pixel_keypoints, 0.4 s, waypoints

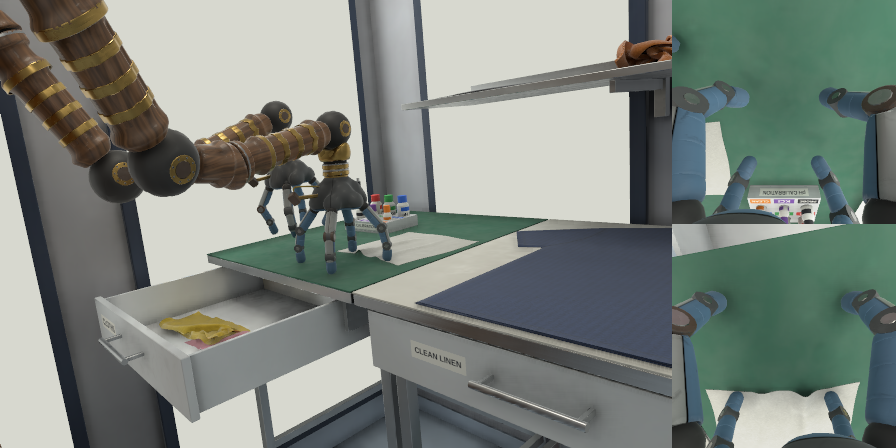R 15 71 1131, 8 98 15, 25 -17 95, 181, tips 0 -100 179, 99 0 179, 0 101 179, -101 0 179. L -97 0 1317, 19 95 23, -98 16 13, 119, tips 0 69 179, 69 0 179, 0 -69 179, -69 0 179. Base. Camera 1083, -11 -98 -17

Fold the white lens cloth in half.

R496469495486564491511534497t500498500i501500500m501499501r500499501 L453433499437505500489492499t500500500i500500500m500500500r500500500 B500500500
